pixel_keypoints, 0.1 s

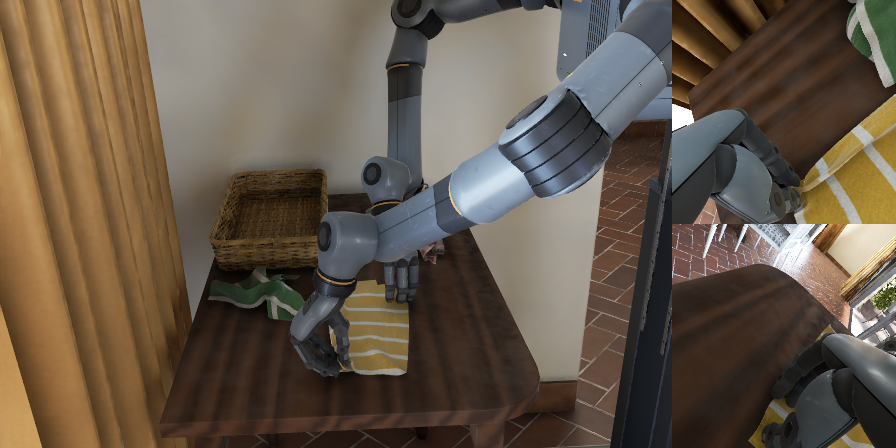R 128 126 1280, 3 92 40, 12 39 -91, 25, tips 17 21 124, 25 62 125, 6 64 124, -14 63 121. L -4 214 1077, 40 84 37, 92 -38 -14, 0, tips 16 -32 123, 23 -46 123, 6 -46 124, -13 -48 121. Base. Camera 648, -4 -92 -40

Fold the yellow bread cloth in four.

R566517501565598495568609506t500503500i500495500m500496500r500495500 L464611500501697500490703500t503481494i499510496m500504497r500500500 B500500500
